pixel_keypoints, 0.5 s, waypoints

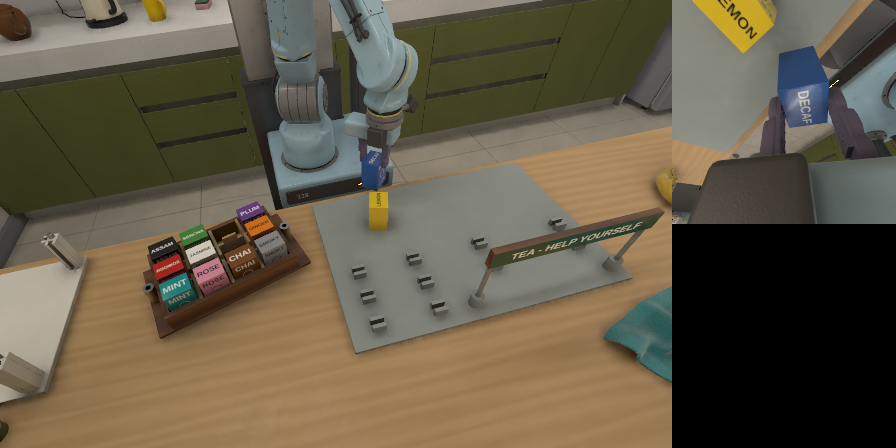R 96 -131 716, 6 68 73, -88 -31 36, 37. Base. Camera 555, -6 -69 -72

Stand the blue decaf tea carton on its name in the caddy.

R497311383512408395491395401
